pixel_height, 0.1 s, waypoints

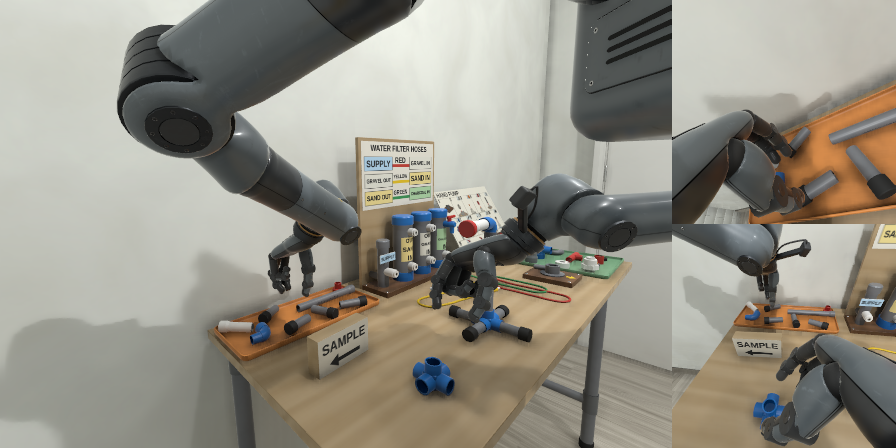R 181 216 478, -44 82 -36, -50 10 86, 32, tips 17 10 123, 26 73 125, 6 44 75, -13 40 67. L -104 249 680, -1 100 -1, 85 0 -53, 42, tips 17 -16 124, 26 -74 125, 6 -75 125, -13 -40 67. Camera 351, -1 16 99, 100 4 0

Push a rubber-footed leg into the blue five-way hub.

R453311121500500500494t500507500i500500500m500499500r500500500 L294289097500500500494t500494500i500502500m500502500r500500500
